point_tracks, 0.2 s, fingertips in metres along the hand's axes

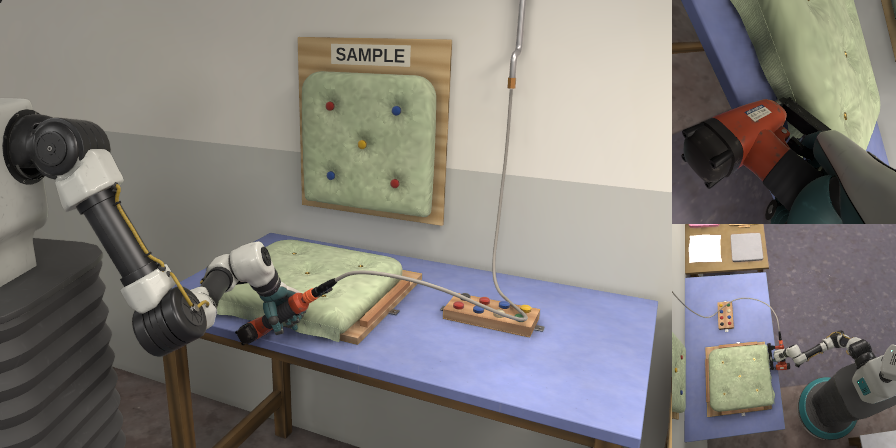R -110 257 1498, 33 94 4, 19 -11 98, 27, tips 24 40 91, 17 117 119, 5 46 83, -11 43 78, -25 45 60. Base. Camera 749, -1 -95 -32
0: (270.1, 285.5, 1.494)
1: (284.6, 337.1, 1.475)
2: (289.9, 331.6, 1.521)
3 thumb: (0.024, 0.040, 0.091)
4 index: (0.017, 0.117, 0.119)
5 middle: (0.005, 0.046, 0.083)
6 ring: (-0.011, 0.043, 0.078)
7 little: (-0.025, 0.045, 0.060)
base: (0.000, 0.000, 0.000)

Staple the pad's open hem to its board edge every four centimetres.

0: (264.0, 289.0, 1.481)
1: (278.2, 340.7, 1.468)
2: (283.1, 336.5, 1.501)
3 thumb: (0.018, 0.048, 0.078)
4 index: (0.009, 0.129, 0.109)
5 middle: (0.006, 0.043, 0.068)
6 ring: (-0.009, 0.042, 0.055)
7 little: (-0.021, 0.032, 0.061)
base: (0.000, 0.000, 0.001)
